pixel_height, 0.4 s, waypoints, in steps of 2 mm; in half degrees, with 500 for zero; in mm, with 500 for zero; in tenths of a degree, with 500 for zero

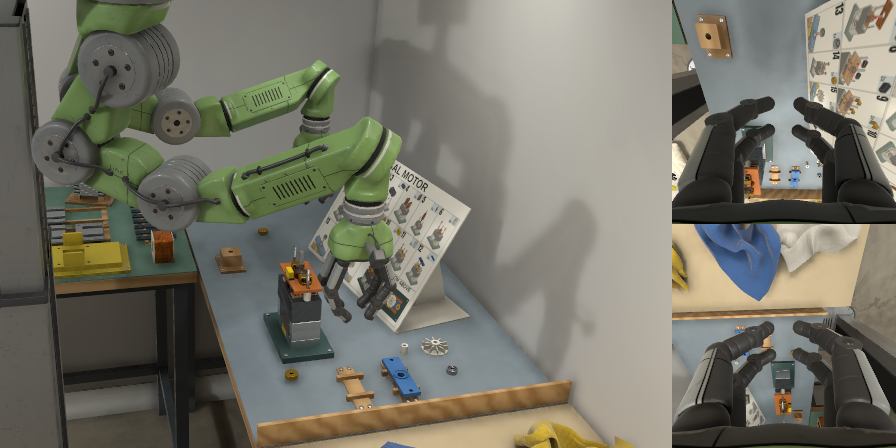R 70 628 1076, 0 100 0, -96 0 -29, 20, tips 18 -18 147, 18 18 146, -18 18 147, -18 -18 147. L -7 693 1665, 0 100 -1, 95 0 30, 20, tips 18 18 147, 18 -18 146, -18 -18 147, -18 18 146. Base. Camera 1703, 3 42 91, 100 -7 0

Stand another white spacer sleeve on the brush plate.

R354306537500500500501t500500500i500500500m500500500r500500500 L275198474501500500499t500500500i500500500m500500500r500500500 B500500500
